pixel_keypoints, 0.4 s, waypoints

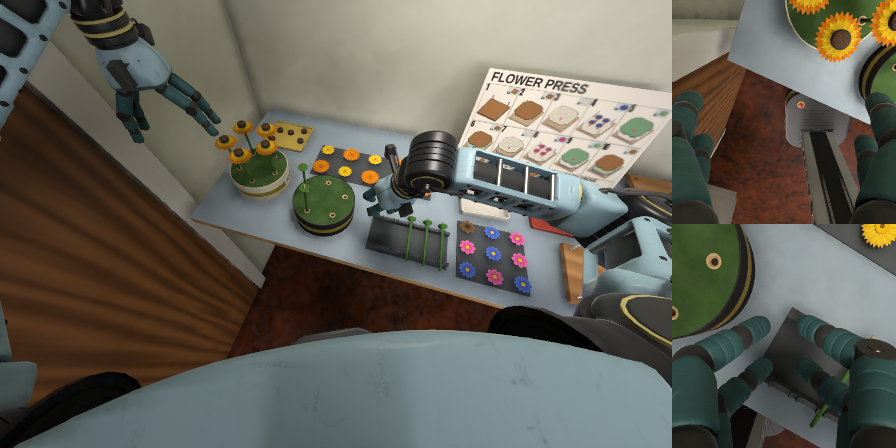R 111 -47 541, -12 19 97, 97 -20 16, 18, tips 19 -17 131, 19 17 132, -19 17 131, -19 -17 131. L -299 -183 420, 0 51 86, 99 -12 7, 112, tips 19 66 131, 19 -66 131, -19 -66 131, -19 66 131. Base. Camera 550, 0 -51 -86

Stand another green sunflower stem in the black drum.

R596459510571492507584495489t500500500m500500500r500500500 L289242500
